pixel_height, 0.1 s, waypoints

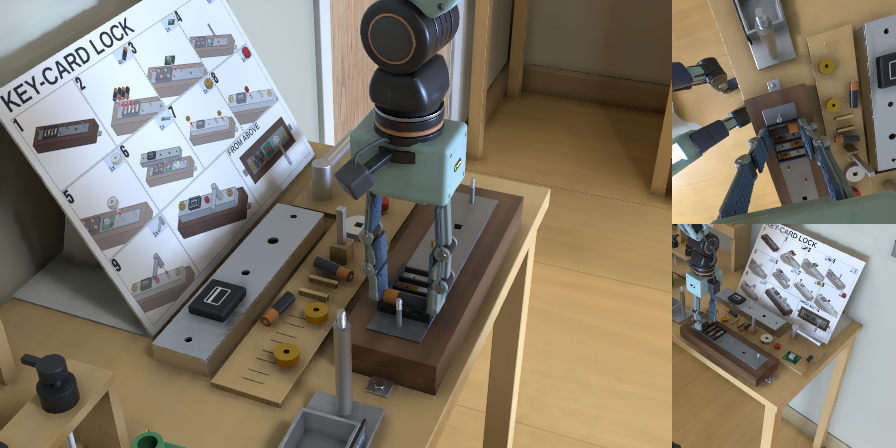R 56 590 750, 1 100 0, -91 1 41, 49. Base. Camera 668, -2 56 83, 100 3 0

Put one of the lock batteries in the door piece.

R406287074500501500506 B500500500
